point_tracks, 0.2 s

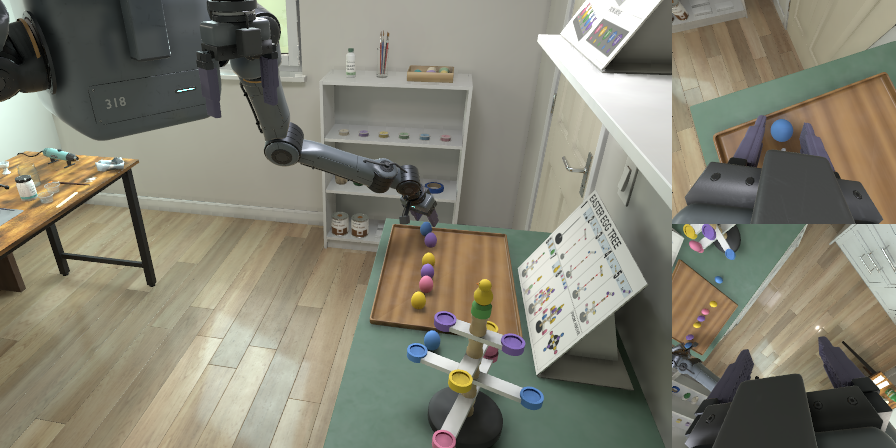R -149 -194 808, 1 88 48, -76 32 -56, 94. L 284 -17 1589, 39 51 76, 74 32 -60, 50. Base. Camera 816, -1 -88 -48
0: (233.8, 21.3, 0.751)
1: (271.7, 95.1, 0.840)
2: (209.9, 108.3, 0.776)
10: (414.9, 196.4, 1.497)
11: (434.9, 221.0, 1.568)
12: (416.1, 214.1, 1.610)
base: (0.000, 0.000, 0.000)

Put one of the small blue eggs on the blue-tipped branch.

0: (233.9, 21.2, 0.751)
1: (271.7, 95.1, 0.840)
2: (209.9, 108.3, 0.776)
10: (415.4, 202.8, 1.511)
11: (435.3, 226.9, 1.582)
12: (416.6, 219.9, 1.624)
